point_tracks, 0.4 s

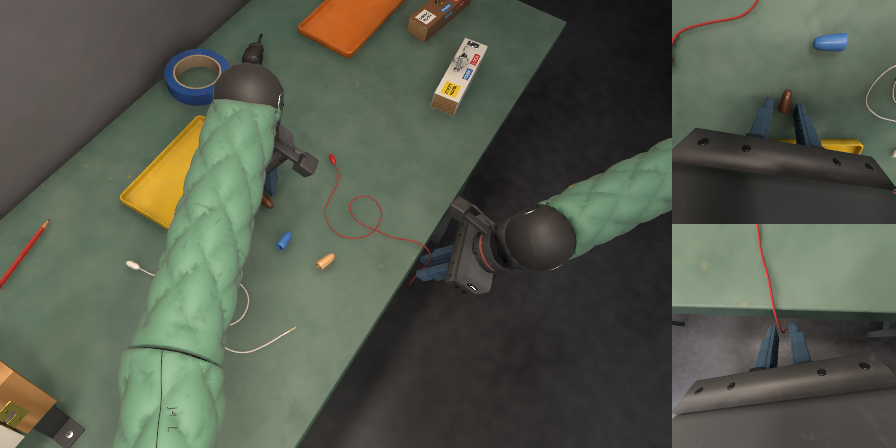R 147 70 922, -60 24 76, 31 -81 50, 17. L -118 -46 891, -4 53 85, -68 60 -41, 29. Camera 1623, 7 -51 -86
0: (485.9, 250.8, 0.830)
1: (423.6, 276.2, 0.912)
2: (428.8, 256.7, 0.931)
10: (253.4, 143.8, 0.790)
11: (247.6, 202.9, 0.881)
12: (270.9, 184.7, 0.901)

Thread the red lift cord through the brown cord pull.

0: (486.2, 250.0, 0.830)
1: (424.5, 273.4, 0.915)
2: (428.2, 258.6, 0.929)
10: (253.4, 144.1, 0.788)
11: (252.1, 199.4, 0.884)
12: (267.1, 187.5, 0.896)
